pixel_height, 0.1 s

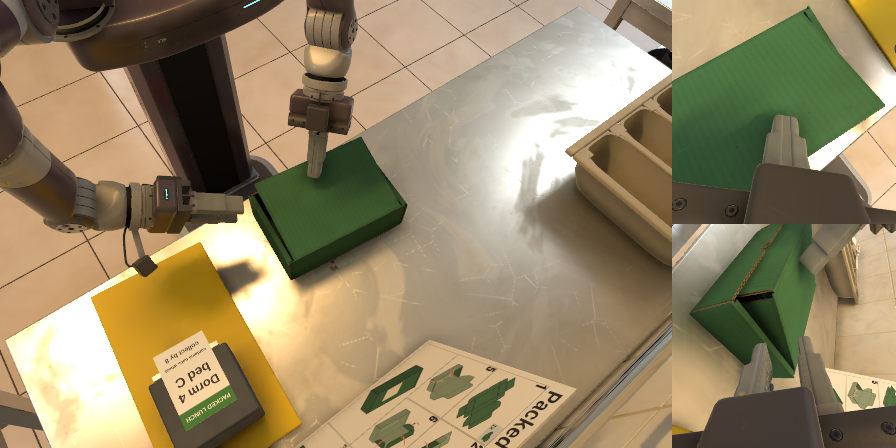R -141 656 379, 89 40 22, 42 -90 -7, 26. L -11 654 461, -9 84 -54, -98 1 19, 0. Base. Camera 776, 3 88 48, 100 -4 0

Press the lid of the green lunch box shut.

R207235114495514488500 L311171097500500500500 B500500500
